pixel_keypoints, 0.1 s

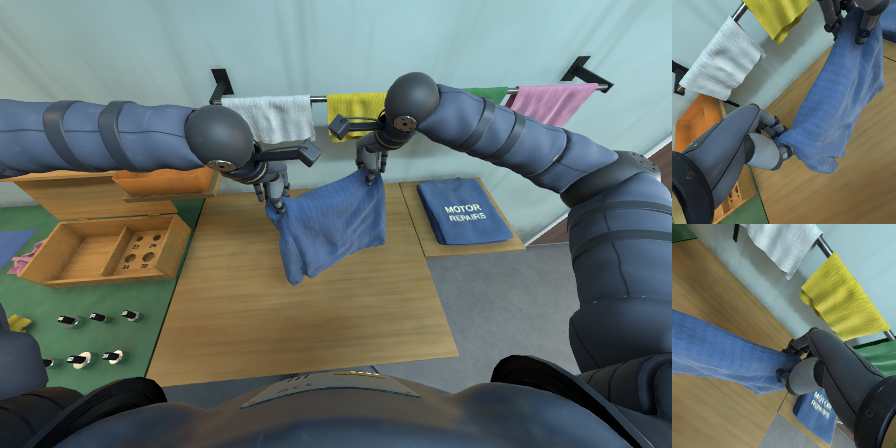R 73 -104 525, 5 69 72, -26 -69 68, 5, tips 14 41 122, 21 61 125, 4 62 124, -13 58 122, -27 58 109. L -118 -38 480, 0 70 71, -4 71 -70, 3, tips 18 -42 122, 21 -61 126, 4 -59 125, -13 -55 121, -28 -56 109. Base. Head -3 54. Camera 1558, 0 -58 -81

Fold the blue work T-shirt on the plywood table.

R535364479531444489529436480t502512495i500490497m500496499r500499500l500500500 L429392507439471516442464506t500486494i500512496m500505498r500501500l500500500 B500500500 E500500
